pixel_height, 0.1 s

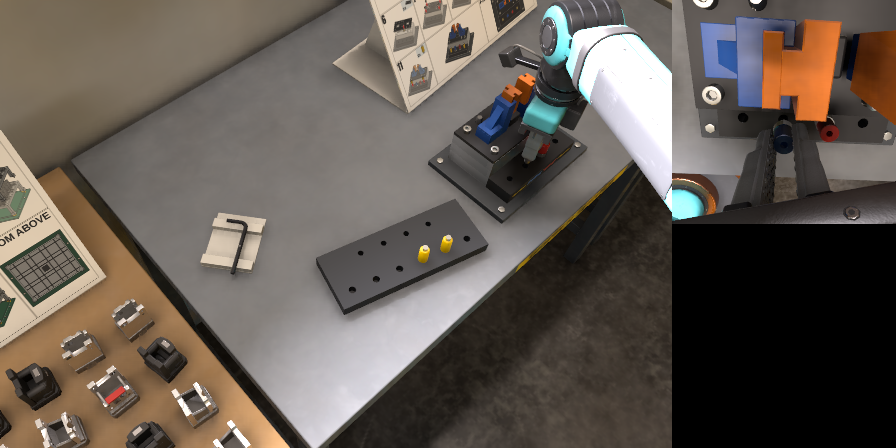R 315 739 623, 1 100 0, 53 -1 85, 15. Camera 823, 0 84 54, 100 0 0

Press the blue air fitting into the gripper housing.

R532148079500500500485
